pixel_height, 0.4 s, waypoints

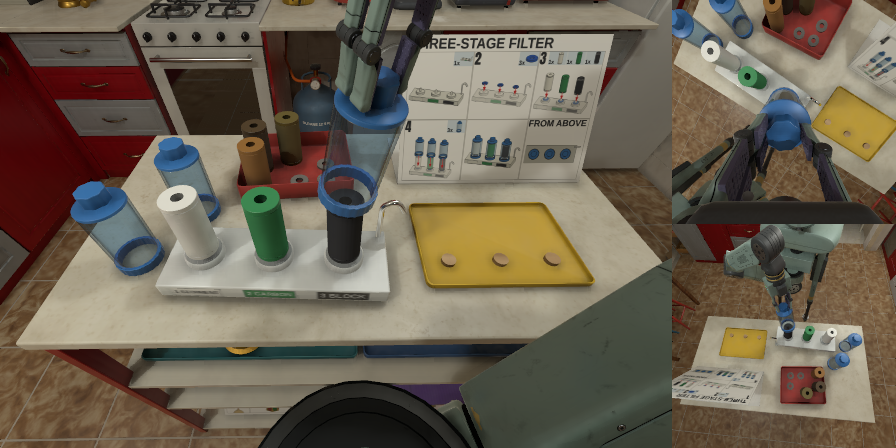R 40 122 295, -16 98 11, 84 7 53, 40. Base. Head 13 48. Camera 473, 0 74 67, 100 0 0

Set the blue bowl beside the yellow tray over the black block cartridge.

R347138271487500482490 B500500500 E499500
